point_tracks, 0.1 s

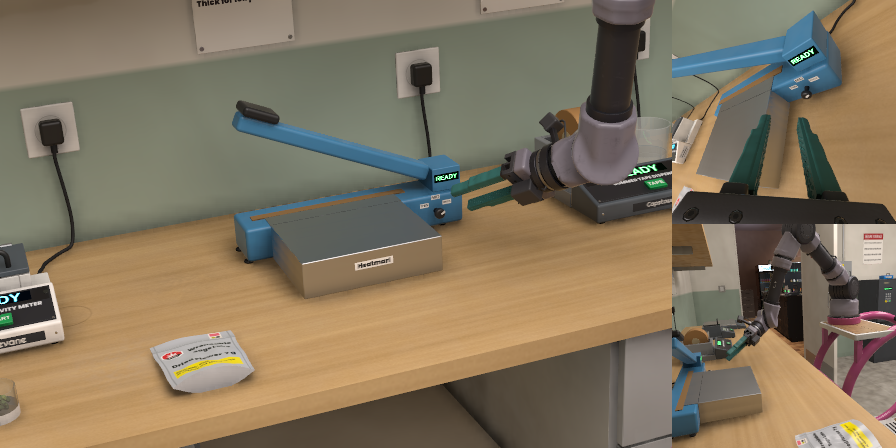R 203 -42 1732, -71 25 66, 67 51 54, 31. Camera 1591, -7 -93 -36
0: (530.3, 174.2, 1.653)
1: (456.2, 187.1, 1.718)
2: (476.2, 204.1, 1.745)

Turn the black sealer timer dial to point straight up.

0: (525.9, 175.0, 1.663)
1: (455.2, 187.7, 1.736)
2: (476.2, 205.4, 1.760)
